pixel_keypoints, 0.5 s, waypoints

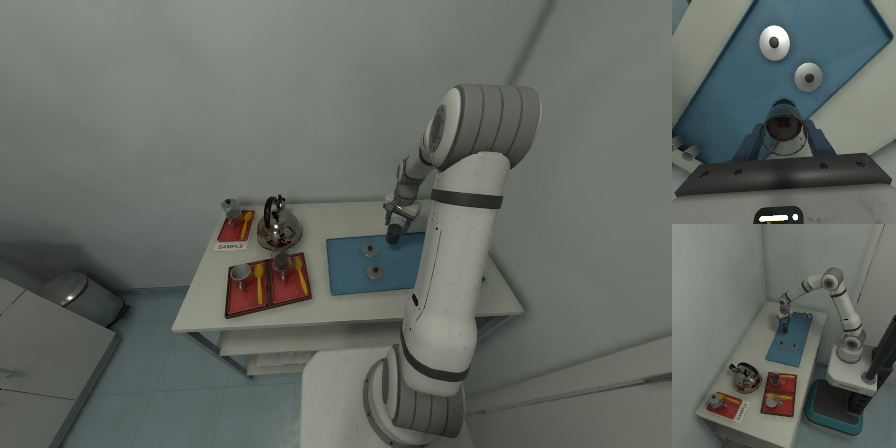R 217 6 806, 0 69 72, -79 -44 42, 58. Base. Camera 1571, 0 -69 -72

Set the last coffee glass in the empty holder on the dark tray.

R537447407541497419524484416 B500500500
